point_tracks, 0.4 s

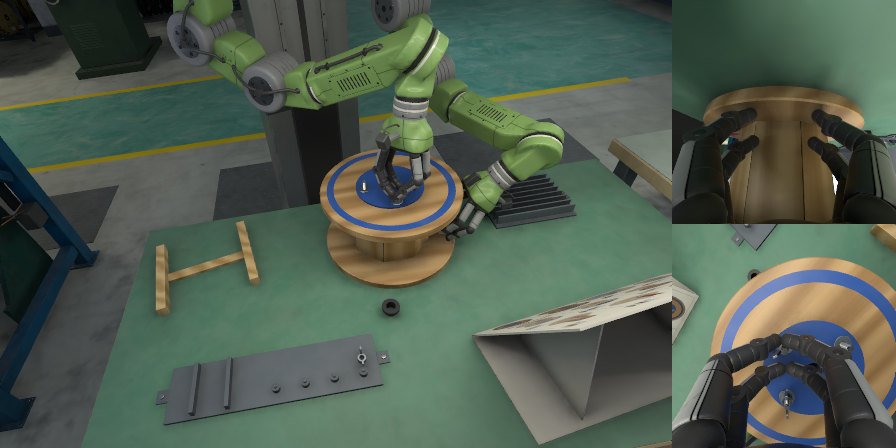R 123 -67 740, -3 83 56, -79 -36 49, 0, tips 19 -9 142, 18 4 143, -18 9 142, -18 -5 142. L 245 -7 875, -63 58 52, 4 69 -72, 60, tips 18 38 146, 18 -38 146, -18 -38 147, -18 38 147. Base. Camera 660, -9 -72 -68
0: (405.9, 129.8, 0.673)
1: (401.9, 190.4, 0.735)
2: (393.0, 187.2, 0.745)
3: (0.019, -0.009, 0.142)
4: (0.018, 0.004, 0.143)
5: (-0.018, 0.009, 0.142)
6: (-0.018, -0.005, 0.142)
10: (483.4, 187.4, 0.812)
11: (444.8, 232.0, 0.846)
12: (436.5, 208.5, 0.904)
13: (0.018, 0.038, 0.146)
14: (0.018, -0.038, 0.146)
15: (-0.018, -0.038, 0.147)
16: (-0.018, 0.038, 0.147)
base: (0.000, 0.000, 0.000)

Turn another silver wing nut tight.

0: (398.6, 141.0, 0.662)
1: (401.2, 195.7, 0.739)
2: (392.4, 192.4, 0.749)
3: (0.019, 0.011, 0.132)
4: (0.018, -0.023, 0.124)
5: (-0.018, -0.018, 0.125)
6: (-0.018, 0.021, 0.124)
10: (482.6, 189.2, 0.817)
11: (444.2, 233.7, 0.850)
12: (435.9, 209.7, 0.909)
13: (0.019, 0.039, 0.147)
14: (0.018, -0.038, 0.147)
